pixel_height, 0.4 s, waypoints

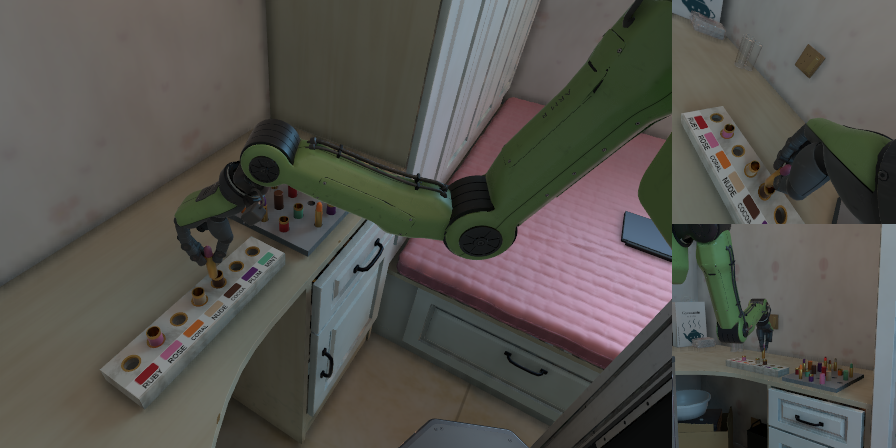R -168 494 463, 1 100 0, -99 0 14, 7, tips 15 35 124, 24 56 126, 6 58 125, -10 42 56. Camera 601, 4 67 74, 100 -6 0

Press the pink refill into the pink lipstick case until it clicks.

R154300108499470500493t502510497i499494498m500496498r500500500
